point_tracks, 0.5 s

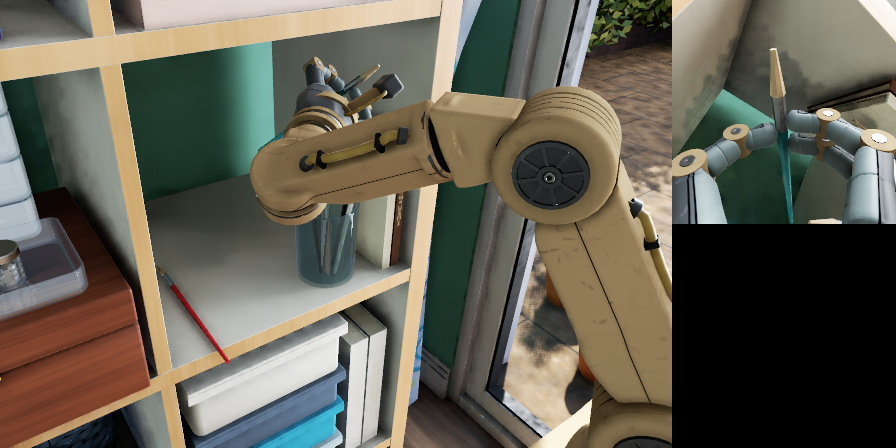R 11 -155 679, 22 -53 82, 60 73 31, 5, tips 0 -11 108, 10 8 108, -10 8 109. Camera 514, 3 -85 -53
0: (319.9, 130.5, 0.581)
1: (338.1, 80.5, 0.675)
2: (351.1, 97.9, 0.683)
3: (0.000, -0.011, 0.108)
4: (0.010, 0.008, 0.108)
5: (-0.010, 0.008, 0.109)

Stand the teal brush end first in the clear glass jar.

0: (363.5, 153.0, 0.603)
1: (362.6, 93.3, 0.692)
2: (377.9, 102.5, 0.697)
3: (0.000, -0.009, 0.107)
4: (0.010, 0.007, 0.108)
5: (-0.010, 0.007, 0.108)
